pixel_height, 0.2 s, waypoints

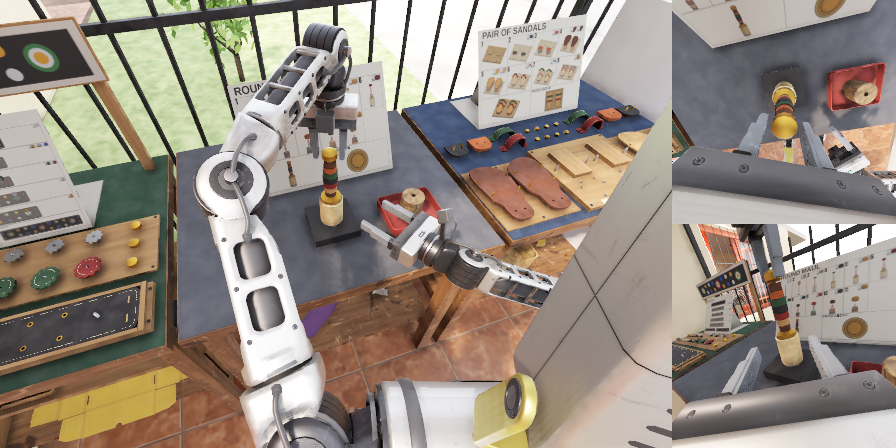R 83 531 456, -76 0 65, 65 0 76, 66. L -20 426 543, 0 100 0, 99 0 -11, 44. Base. Camera 666, -1 77 63, 100 1 0

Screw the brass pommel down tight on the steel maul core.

R376215135 L329151240500446500500 B500500500
